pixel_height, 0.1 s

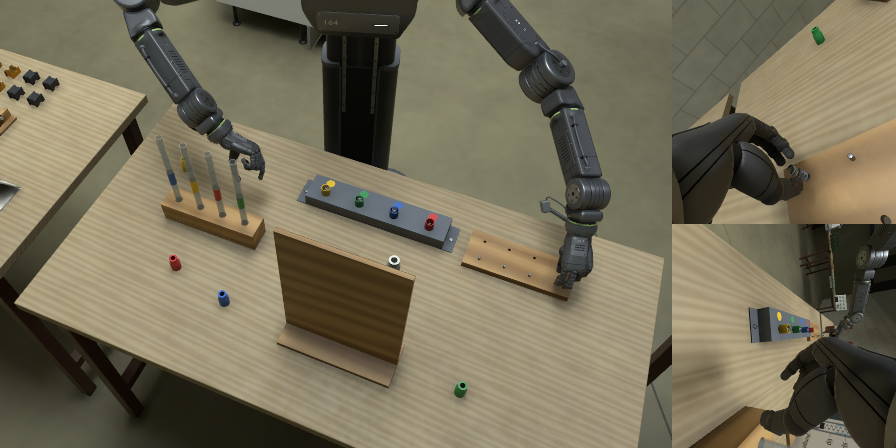R -208 1175 965, 7 84 -54, 99 0 13, 26, tips 13 13 104, 12 66 105, 6 37 62, -8 34 56, -18 33 50. L 502 1227 721, 0 100 0, 13 0 99, 21, tips 13 -23 104, 20 -56 105, 5 -57 105, -8 -34 55, -18 -33 50. Base. Camera 1287, 0 82 57, 100 0 0

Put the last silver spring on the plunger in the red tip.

R248175112500500500499t500500500i500500500m500500500r500500500l500500500 L559276054500500500493t500497500i500504500m500504500r500500500l500500499 B500500500
